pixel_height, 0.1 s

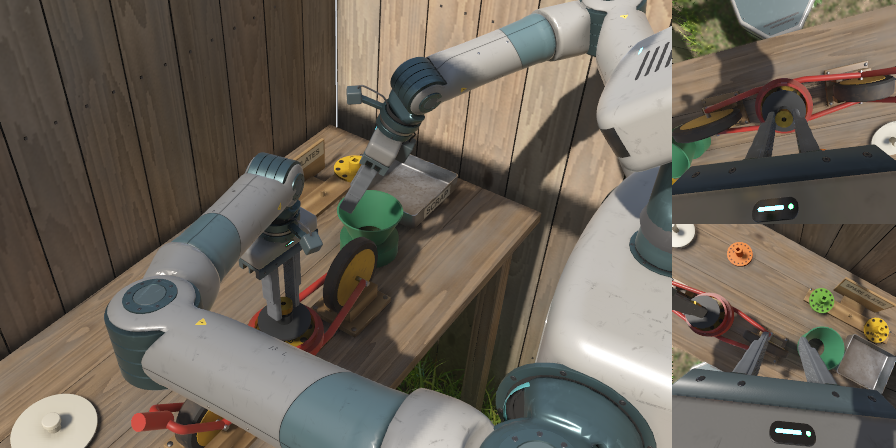R 28 842 1069, -38 92 12, 30 0 95, 56. L -91 920 871, 0 100 0, -67 0 -75, 31. Base. Camera 1087, 0 65 76, 100 0 0

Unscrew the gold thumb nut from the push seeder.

R353193245 L282304167500421500469 B500500500
